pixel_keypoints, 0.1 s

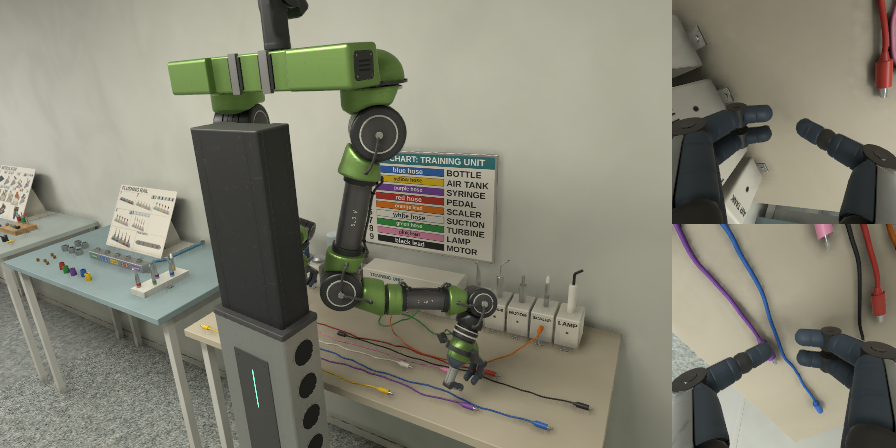R 335 418 1215, 18 90 39, 80 -36 48, 21, tips 0 -20 130, 12 19 131, -12 19 130. L -115 241 1764, 27 85 45, -79 46 -41, 22, tips 0 20 129, 12 -19 131, -12 -19 131. Base. Camera 866, -8 -94 -33

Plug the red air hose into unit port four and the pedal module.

R624684500621747499634732502t500500500i500500500m500500500 L459555500463599499474589502t500500501i500501500m500499500 B500497506
